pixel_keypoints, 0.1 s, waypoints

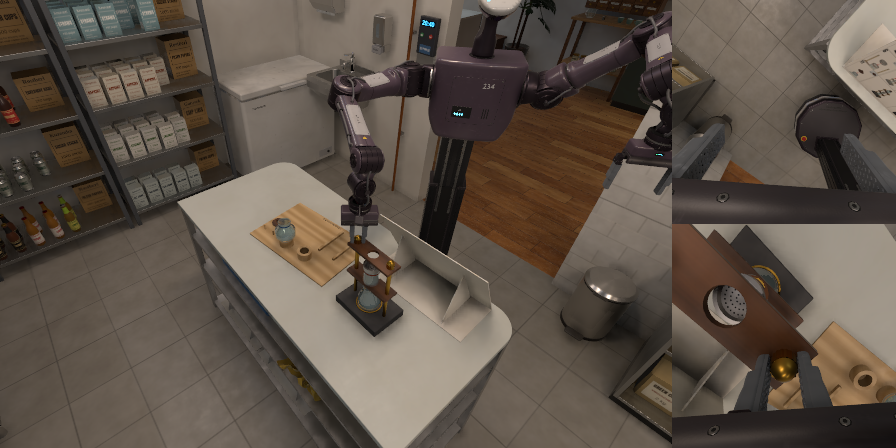R 70 47 1190, -1 76 65, -100 0 -1, 25. L 769 -98 970, 0 76 65, -97 -15 18, 110. Base. Camera 1087, 0 -76 -65

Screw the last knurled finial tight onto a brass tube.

R523475500526521496516518504 L819380500766438500822447500 B500500500
